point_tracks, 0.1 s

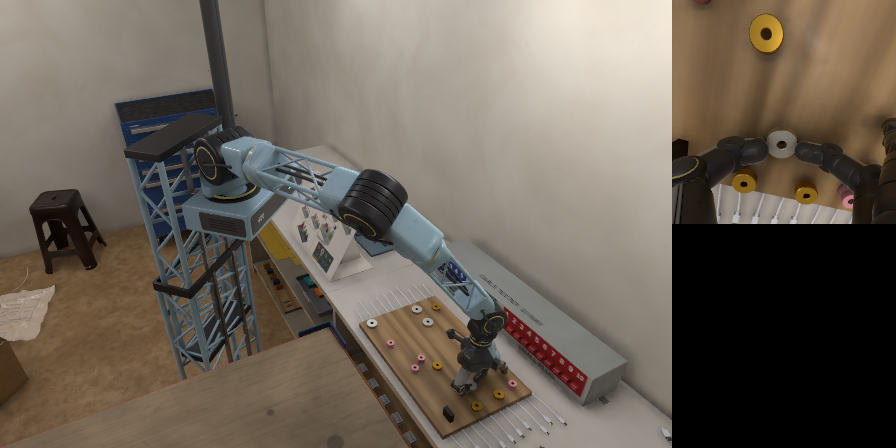R 390 462 1360, 2 84 54, 78 -35 52, 27, tips 0 -29 158, 30 114 166, 0 22 160, -30 112 167. Base. Camera 1156, -2 -85 -53
0: (476.4, 354.8, 1.295)
1: (465.5, 388.0, 1.348)
2: (475.8, 379.4, 1.372)
3: (0.000, -0.029, 0.158)
4: (0.030, 0.114, 0.166)
5: (0.000, 0.022, 0.160)
6: (-0.030, 0.112, 0.167)
base: (0.000, 0.000, 0.000)

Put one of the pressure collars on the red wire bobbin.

0: (477.5, 349.2, 1.284)
1: (468.1, 381.6, 1.340)
2: (475.2, 375.6, 1.357)
3: (0.000, -0.026, 0.157)
4: (0.030, 0.111, 0.168)
5: (0.000, 0.018, 0.159)
6: (-0.030, 0.110, 0.167)
